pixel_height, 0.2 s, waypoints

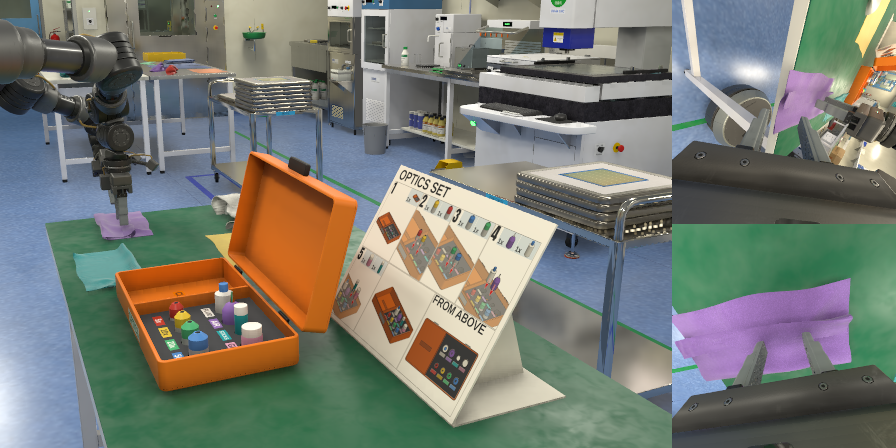R -542 514 1814, -1 100 0, 40 0 -91, 50. L -612 499 1992, 30 65 -70, 25 -76 -60, 41. Base. Camera 543, 0 28 96, 100 0 0

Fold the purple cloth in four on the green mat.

R121219021500500500500 L113194043500499500500 B500500500
